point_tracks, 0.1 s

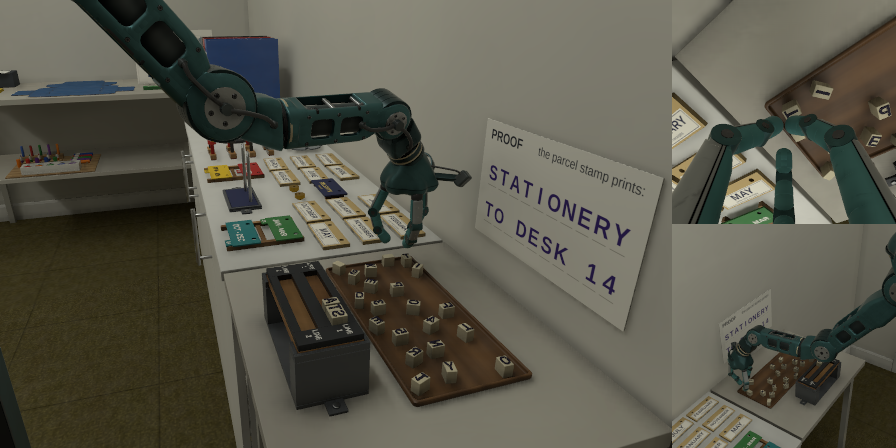R 126 24 933, -1 92 39, -72 27 -64, 20, tips 0 -10 153, 9 5 153, -30 17 153. Base. Camera 1173, 0 -92 -39
0: (408.2, 172.8, 0.887)
1: (411.1, 233.2, 0.946)
2: (397.1, 239.4, 0.920)
3: (0.000, -0.010, 0.153)
4: (0.009, 0.005, 0.153)
5: (-0.030, 0.017, 0.153)
base: (0.000, 0.000, 0.000)

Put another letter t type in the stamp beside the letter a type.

0: (407.9, 175.3, 0.891)
1: (411.5, 235.2, 0.950)
2: (397.3, 241.6, 0.924)
4: (0.009, 0.006, 0.153)
